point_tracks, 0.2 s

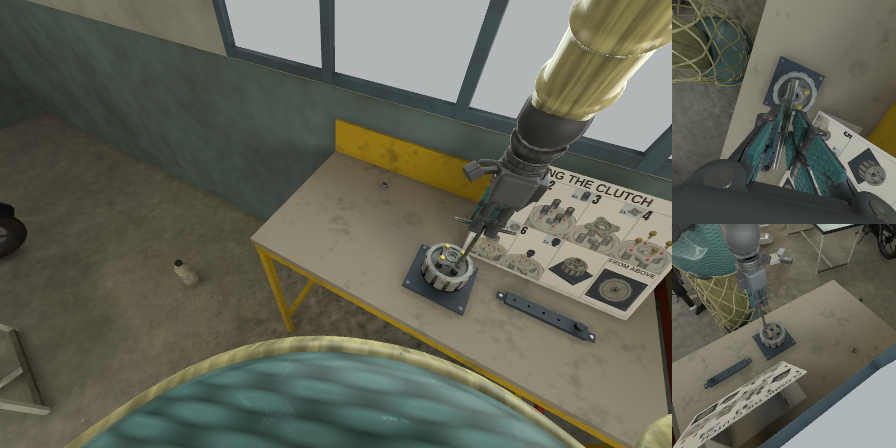R 301 -2 577, -1 64 77, 42 -70 58, 16. Base. Camera 728, 0 -63 -77
0: (513.5, 176.6, 0.485)
1: (483.3, 228.2, 0.567)
2: (485.3, 215.7, 0.588)
base: (0.000, 0.000, 0.000)

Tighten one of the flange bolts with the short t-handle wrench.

0: (517.8, 168.7, 0.472)
1: (488.5, 231.0, 0.541)
2: (486.3, 202.9, 0.588)
